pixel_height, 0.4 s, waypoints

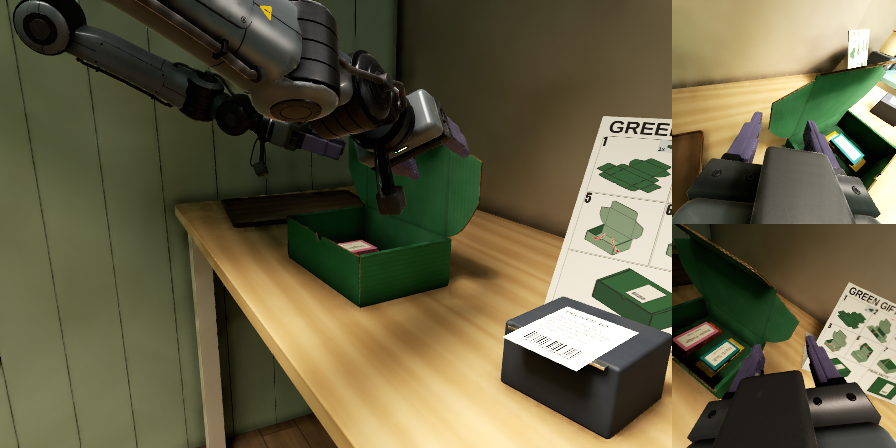R 125 98 653, 56 39 73, 81 -46 -37, 60. L 1 136 1013, 94 31 -11, -12 0 -99, 60. Base. Camera 322, 0 28 96, 100 0 0

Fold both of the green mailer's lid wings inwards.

R454172197526498531500 L335148186500500500500
